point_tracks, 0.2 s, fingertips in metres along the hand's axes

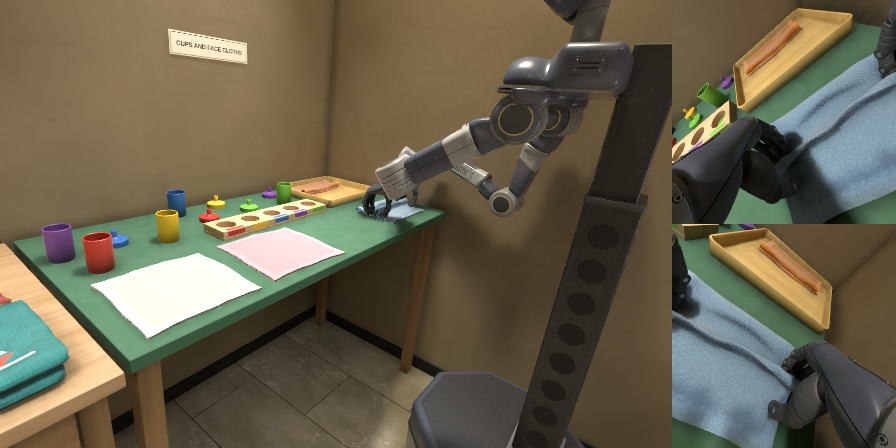R 285 -87 1523, -6 96 26, -77 -21 60, 39, tips 15 19 124, 21 73 126, 4 73 125, -12 73 122, -28 76 109. L 158 -45 1373, -1 94 33, 77 22 -60, 39, tips 15 -18 125, 21 -72 126, 4 -74 126, -12 -73 122, -28 -74 109. Base. Camera 417, 7 -94 -33
0: (407.9, 172.6, 1.492)
1: (411.0, 203.1, 1.506)
2: (398.4, 200.5, 1.541)
3 thumb: (0.015, 0.019, 0.124)
4 index: (0.021, 0.073, 0.126)
5 middle: (0.004, 0.073, 0.125)
6 ring: (-0.012, 0.073, 0.122)
7 little: (-0.028, 0.076, 0.109)
10: (379.3, 179.0, 1.333)
11: (384.7, 212.5, 1.355)
12: (371.2, 209.4, 1.391)
13 thumb: (0.015, -0.018, 0.125)
14 index: (0.021, -0.072, 0.126)
15 middle: (0.004, -0.074, 0.126)
16 ring: (-0.012, -0.073, 0.122)
17 little: (-0.028, -0.074, 0.109)
base: (0.000, 0.000, 0.000)

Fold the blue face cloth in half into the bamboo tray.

0: (407.4, 172.4, 1.492)
1: (409.7, 202.8, 1.509)
2: (398.7, 200.6, 1.540)
3 thumb: (0.015, 0.022, 0.124)
4 index: (0.021, 0.068, 0.126)
5 middle: (0.004, 0.068, 0.125)
6 ring: (-0.012, 0.067, 0.122)
7 little: (-0.028, 0.071, 0.109)
10: (378.7, 178.8, 1.334)
11: (383.0, 212.1, 1.359)
12: (371.7, 209.5, 1.388)
13 thumb: (0.015, -0.023, 0.125)
14 index: (0.021, -0.066, 0.126)
15 middle: (0.004, -0.068, 0.126)
16 ring: (-0.012, -0.068, 0.122)
17 little: (-0.028, -0.069, 0.109)
